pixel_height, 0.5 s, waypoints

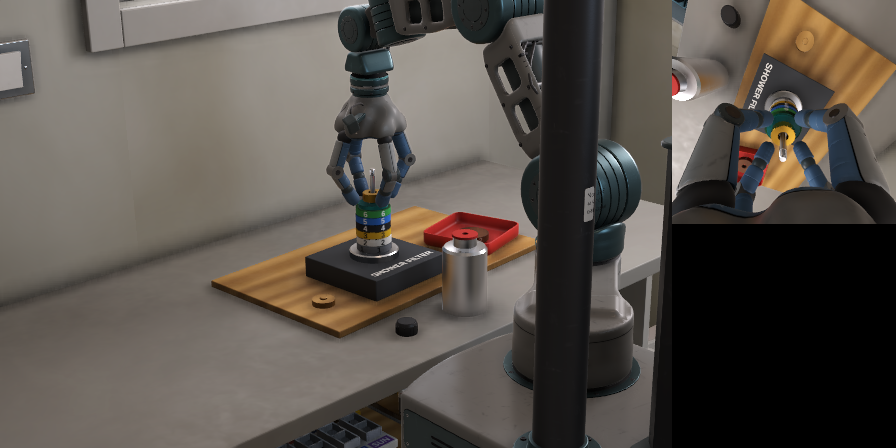R 39 545 1696, 0 100 0, -44 0 90, 46, tips 0 -32 157, 33 0 158, 0 33 158, -33 0 157. Base. Camera 702, -1 33 94, 100 3 0

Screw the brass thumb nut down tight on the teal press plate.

R372190158500378500499t500500500i500500500m500500500r500500500 B500500500
